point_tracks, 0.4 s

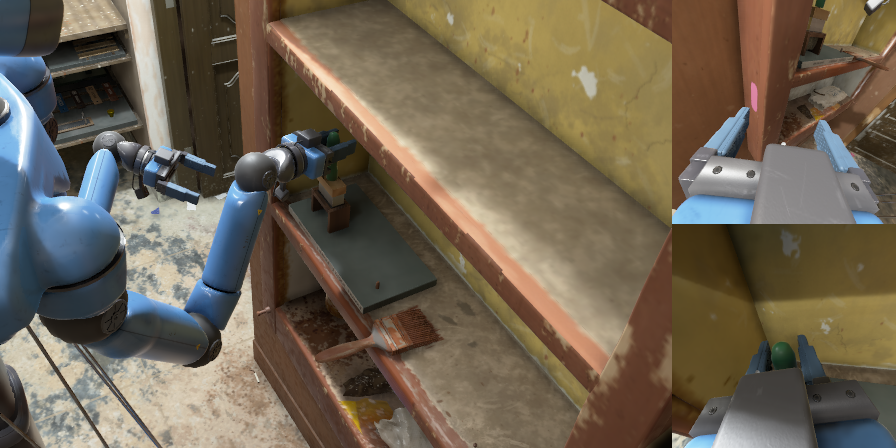R 10 -163 1434, 69 -33 65, 71 50 -50, 39. L -306 -92 1652, 93 36 2, -24 66 -72, 94. Base. Camera 2235, 4 -73 -68
0: (296.5, 157.1, 1.356)
1: (329.6, 134.4, 1.448)
2: (350.8, 147.6, 1.419)
10: (151.8, 163.4, 1.649)
11: (191.5, 198.4, 1.611)
12: (210.1, 167.5, 1.693)
base: (0.000, 0.000, 0.000)

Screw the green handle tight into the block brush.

0: (320.4, 166.2, 1.340)
1: (320.3, 136.4, 1.444)
2: (349.0, 141.3, 1.435)
10: (151.9, 163.3, 1.650)
11: (191.7, 198.2, 1.612)
12: (210.2, 167.4, 1.694)
